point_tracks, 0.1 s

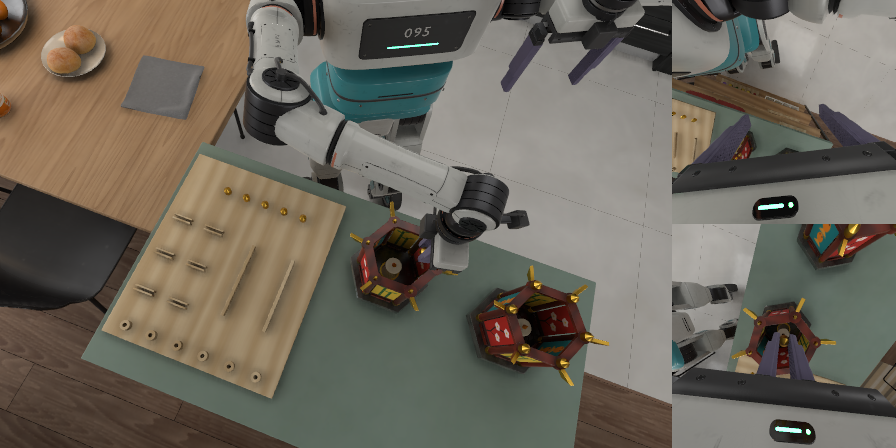R 175 53 755, -5 31 95, -14 94 -32, 17. L 392 -275 742, -5 33 94, 99 -13 10, 128. Base. Camera 1772, 5 -33 -94
0: (444.9, 232.5, 0.641)
1: (425.8, 241.3, 0.761)
2: (424.5, 259.6, 0.749)
10: (581.7, 27.7, 0.628)
11: (577.1, 74.6, 0.749)
12: (504.3, 82.1, 0.734)
base: (0.000, 0.000, 0.000)

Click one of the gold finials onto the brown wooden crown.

0: (461.0, 244.0, 0.643)
1: (439.6, 256.0, 0.760)
2: (439.0, 266.0, 0.753)
10: (581.8, 27.8, 0.628)
11: (577.0, 74.7, 0.749)
12: (504.3, 82.1, 0.734)
